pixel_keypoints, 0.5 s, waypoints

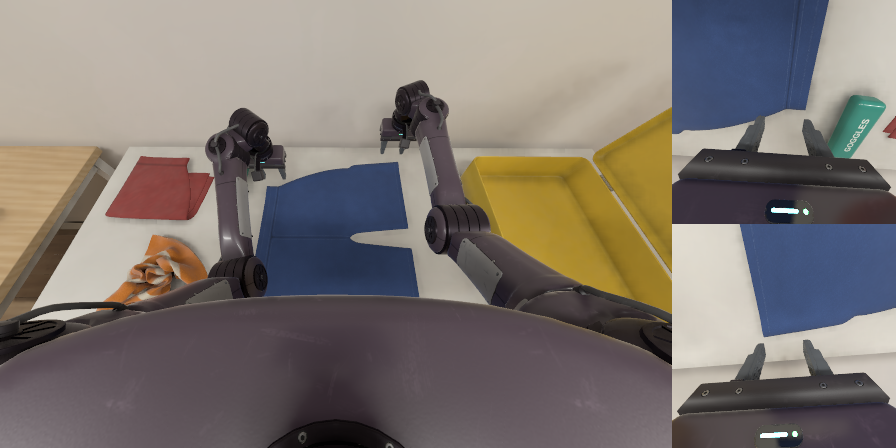R 191 -252 761, 0 30 95, -100 -1 0, 54. L -198 -155 709, 0 30 95, -100 0 0, 54. Base. Head 0 62. Camera 653, 0 -47 -88

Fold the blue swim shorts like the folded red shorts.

R560372575561405564541405564 L430413580 B500500500
